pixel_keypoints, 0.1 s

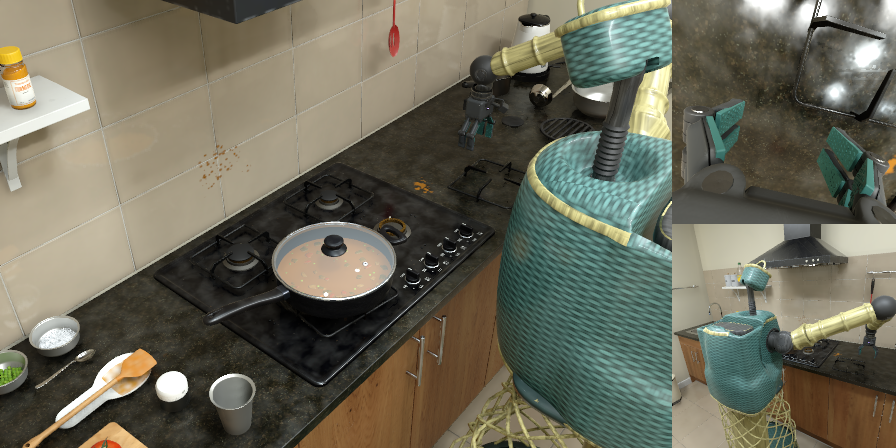R 436 -262 2137, 0 82 57, -65 44 -62, 101. Base. Camera 1098, -1 -81 -58

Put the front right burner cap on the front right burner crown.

R651312522656354521636374522 B500500500
